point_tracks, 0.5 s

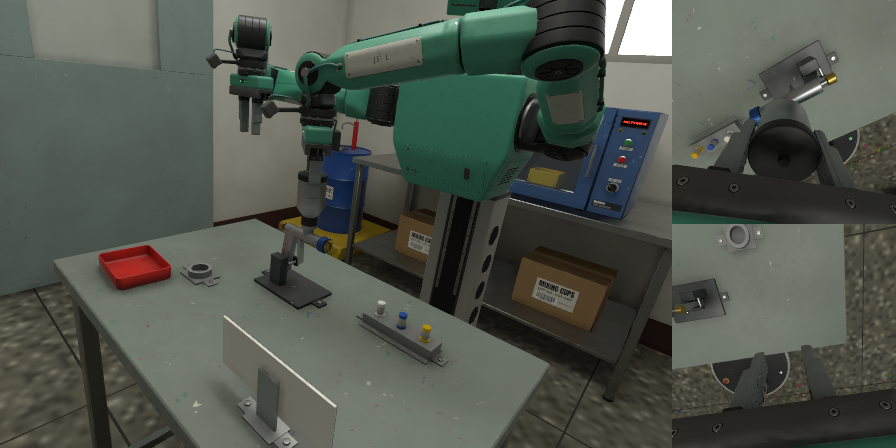R -209 -232 953, -10 94 33, -73 -30 61, 36. L -47 -71 770, -9 94 34, -13 -35 93, 58. Base. Camera 436, 10 -94 -34
0: (250.5, 74.7, 0.913)
1: (256.0, 129.1, 0.936)
2: (242.1, 125.6, 0.970)
10: (315.9, 124.1, 0.730)
11: (309.8, 181.8, 0.806)
12: (312.8, 192.1, 0.734)
base: (0.000, 0.000, 0.000)

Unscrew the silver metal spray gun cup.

0: (250.5, 74.7, 0.913)
1: (256.0, 129.0, 0.936)
2: (242.1, 125.6, 0.971)
10: (315.5, 123.4, 0.729)
11: (294.6, 182.9, 0.780)
12: (326.9, 189.2, 0.760)
